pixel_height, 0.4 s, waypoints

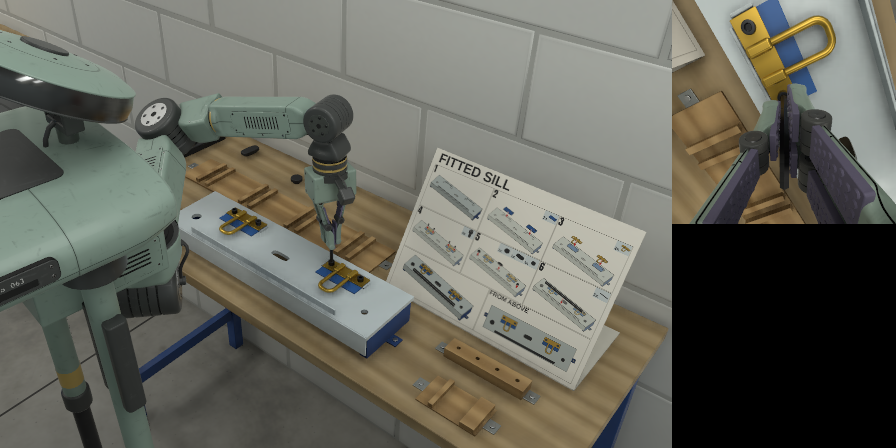R -3 836 1120, 3 100 -6, -92 0 -40, 5. Base. Camera 976, 0 59 81, 100 -1 0

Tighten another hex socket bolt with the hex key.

R329235139500608500495 B500500500
